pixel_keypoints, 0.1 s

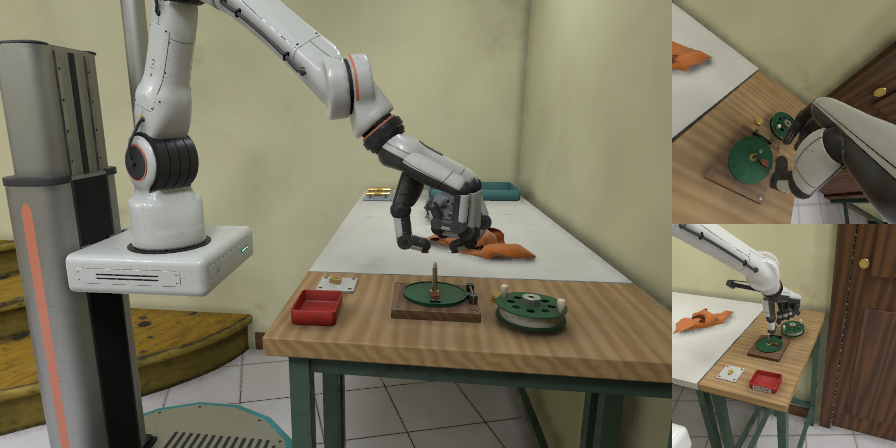R 162 47 730, 5 98 21, 98 -1 -19, 13, tips 24 42 155, 25 90 157, 9 62 105, -14 57 94, -30 55 85. Base. Camera 310, -2 -97 -22

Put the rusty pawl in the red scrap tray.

R600441506590554507608556506t500499499i500498499m500500500r500500499l500500500 B500500500
